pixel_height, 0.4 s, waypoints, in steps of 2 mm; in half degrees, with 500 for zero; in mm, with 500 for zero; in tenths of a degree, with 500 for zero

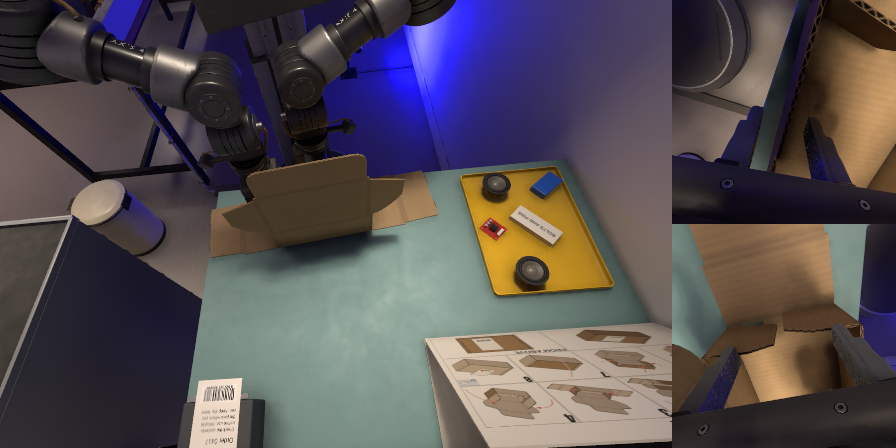R -201 587 397, 0 100 0, -16 0 99, 88. L -94 632 482, 0 100 0, 17 0 -99, 41. Base. Camera 1522, -8 87 49, 100 9 0

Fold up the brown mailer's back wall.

R268201464501500500499 L320177448500500500512
